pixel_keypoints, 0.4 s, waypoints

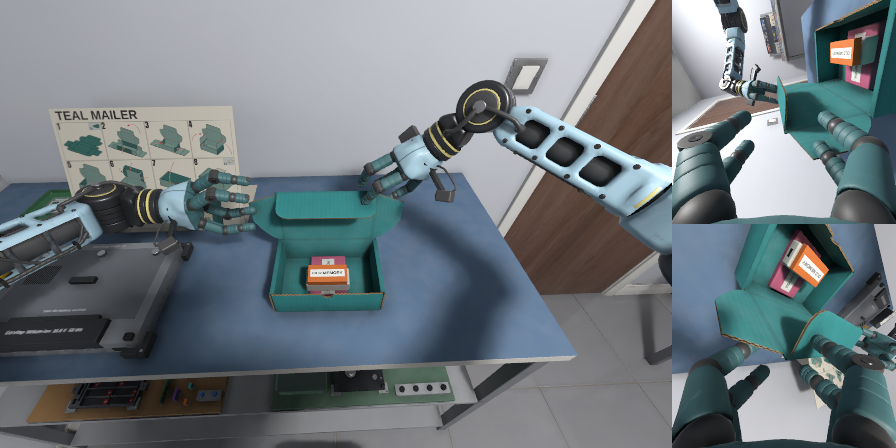R 76 -65 532, -61 44 66, -70 9 -71, 49, tips 19 -30 130, 19 35 131, -19 24 129, -19 -24 130. L -163 -34 497, 99 -3 17, -12 54 83, 69, tips 19 43 131, 19 -42 131, -19 -42 131, -19 42 131. Base. Head 0 45. Camera 1379, 0 -71 -71

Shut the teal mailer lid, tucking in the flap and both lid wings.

R587392502553448523522453490t500485501i500514500m500519502r500481502 L331430438404473494410437482t500500500i500499500m500499500r500503500 B500500500 E499500
